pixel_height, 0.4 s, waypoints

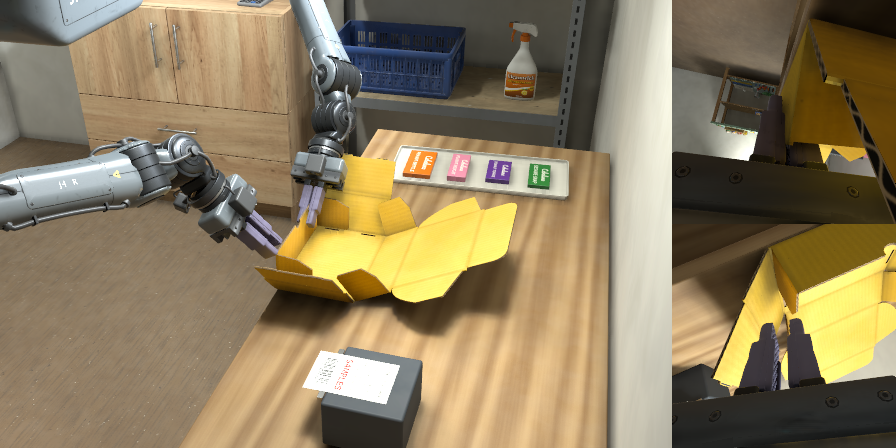R -124 672 1044, 62 78 8, 26 -30 92, 13. L -71 732 1223, -26 66 -71, 95 5 -30, 7. Base. Camera 784, -1 52 85, 100 2 0

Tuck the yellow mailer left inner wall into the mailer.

R305252090462506488543 L306218052501500500493 B500500500
